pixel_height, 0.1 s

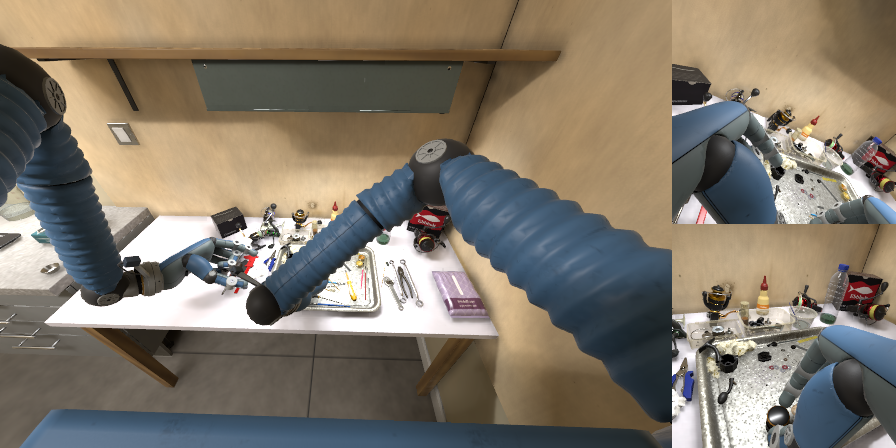R -132 657 463, -25 92 30, 68 -5 73, 15, tips 26 46 198, 28 104 200, 11 69 117, -18 65 104. L -285 551 471, 89 44 4, 6 -4 -100, 69, tips 26 -10 198, 26 -140 200, 11 -70 120, -19 -65 107. Camera 698, 0 62 78, 100 0 0

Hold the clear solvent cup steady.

R296288042500500500497t500502500i500499500m500501502r500500502 L245266148500500500499t500501500i500500500m500500500r500500500
